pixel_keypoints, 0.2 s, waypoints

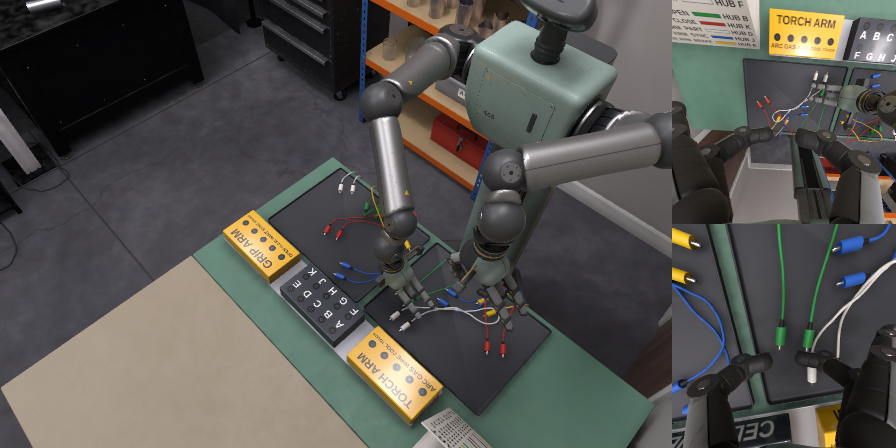R 173 175 1382, 22 52 83, 63 58 -52, 22, tips 0 -21 129, 23 101 131, 0 19 130, -23 101 131. L 277 130 1025, 2 59 81, -68 -58 44, 22, tips 0 21 129, 23 -102 129, 0 -19 130, -23 -102 129. Base. Camera 1271, -1 -59 -81

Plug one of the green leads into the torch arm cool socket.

R557571516556590517569607514t500500500i500502499m500500500r500502499 L647547500625583501644606499t500500500i500500500m500500500r500500500 B500500500
